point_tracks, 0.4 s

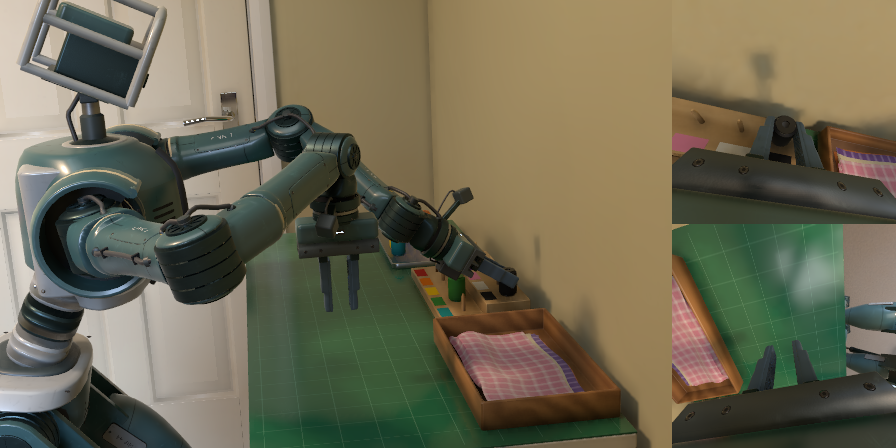R 7 108 1360, 6 96 26, -99 8 -8, 24. L 286 88 1616, 86 46 22, 12 25 -96, 27. Base. Camera 582, -6 -97 -25
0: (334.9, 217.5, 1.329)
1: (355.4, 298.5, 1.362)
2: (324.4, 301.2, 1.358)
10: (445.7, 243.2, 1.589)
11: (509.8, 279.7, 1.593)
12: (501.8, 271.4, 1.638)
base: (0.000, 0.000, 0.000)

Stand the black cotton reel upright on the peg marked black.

0: (335.6, 217.8, 1.330)
1: (356.0, 298.7, 1.362)
2: (324.9, 301.4, 1.359)
10: (446.3, 243.4, 1.588)
11: (511.2, 281.3, 1.587)
12: (501.3, 271.0, 1.643)
